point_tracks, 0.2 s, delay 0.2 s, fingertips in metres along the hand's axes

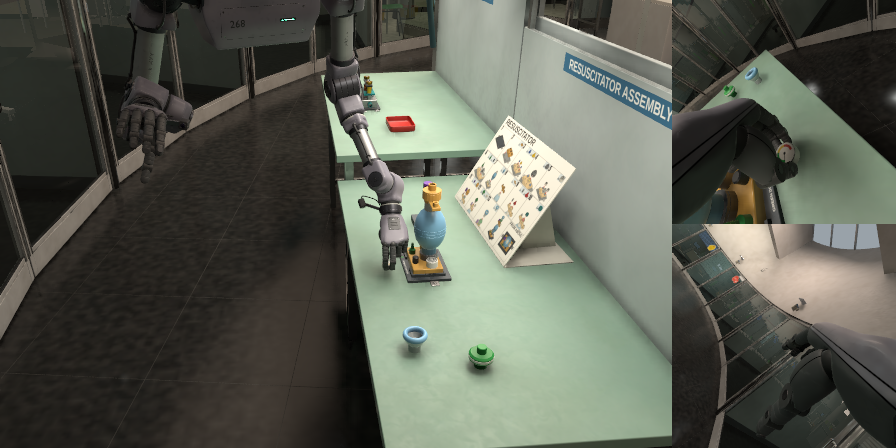R -329 -107 1054, 1 93 -38, 38 -35 -85, 96, tips 15 -12 123, 26 105 124, 5 106 125, -16 106 122, -40 102 103. L 147 111 1723, 3 89 45, -4 -45 89, 25, tips 14 -26 124, 22 -66 125, 5 -66 125, -12 -42 56, -28 -40 51. Base. Camera 916, -2 -89 -45
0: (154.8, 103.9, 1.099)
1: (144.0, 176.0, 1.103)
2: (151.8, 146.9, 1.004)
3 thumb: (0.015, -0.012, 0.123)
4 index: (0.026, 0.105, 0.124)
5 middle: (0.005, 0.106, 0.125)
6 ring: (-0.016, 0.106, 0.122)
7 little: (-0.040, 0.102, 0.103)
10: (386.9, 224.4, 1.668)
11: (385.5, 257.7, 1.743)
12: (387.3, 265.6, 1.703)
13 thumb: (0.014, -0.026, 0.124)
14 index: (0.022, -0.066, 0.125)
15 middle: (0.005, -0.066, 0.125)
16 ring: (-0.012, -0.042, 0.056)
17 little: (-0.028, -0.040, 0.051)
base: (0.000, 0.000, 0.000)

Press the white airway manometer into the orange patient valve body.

0: (154.7, 103.8, 1.099)
1: (143.9, 175.8, 1.103)
2: (151.7, 146.7, 1.004)
10: (388.2, 203.5, 1.640)
11: (386.0, 239.5, 1.708)
12: (389.2, 244.5, 1.681)
13 thumb: (0.020, -0.066, 0.106)
14 index: (0.020, -0.043, 0.116)
15 middle: (0.005, -0.044, 0.115)
17 little: (-0.027, -0.040, 0.051)
